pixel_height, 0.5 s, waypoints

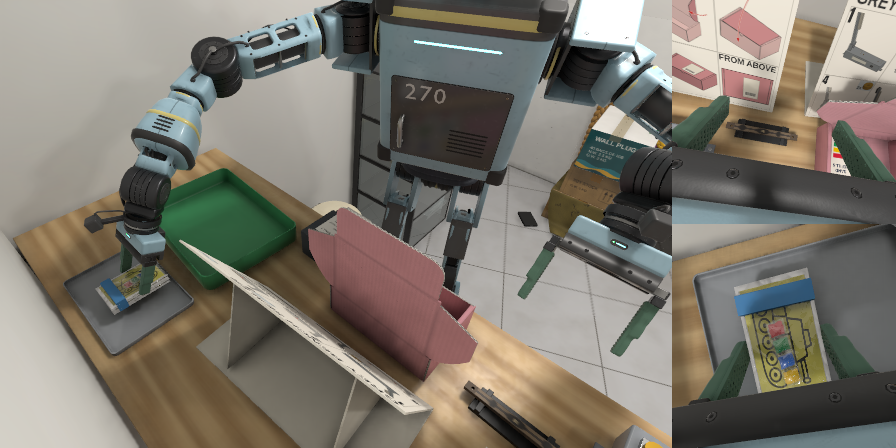R -423 646 548, -29 91 -30, -73 -1 69, 75. L 308 434 304, -50 71 -50, -70 0 71, 110. Base. Camera 704, 0 67 74, 100 0 0

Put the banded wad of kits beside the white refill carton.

R165256123497476502498 L569316270
